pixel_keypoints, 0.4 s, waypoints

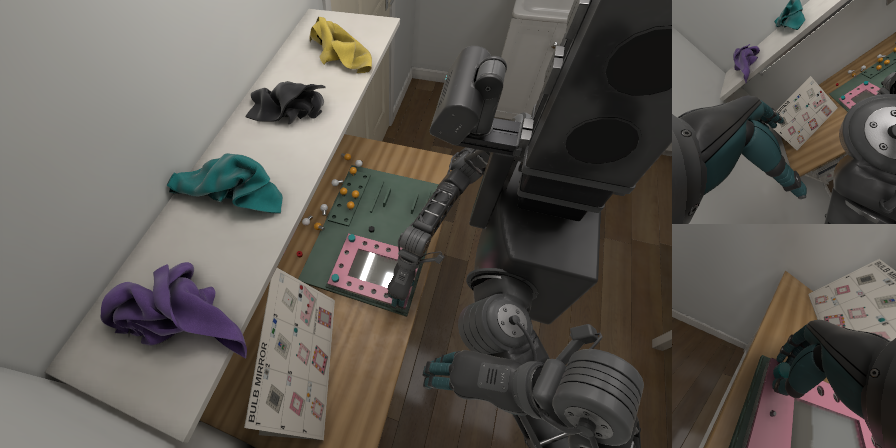R 215 239 1245, 10 53 84, -50 76 -42, 27, tips 15 26 124, 24 68 126, 6 68 126, -10 41 61. L 214 252 617, 11 54 84, 93 25 -28, 96, tips 15 12 123, 21 -106 124, 4 -106 125, -13 -107 122. Base. Camera 1250, -11 -54 -84

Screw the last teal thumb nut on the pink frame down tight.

R565585501562600500567615500t500499500i500500500m500500500r500499504 L647707500
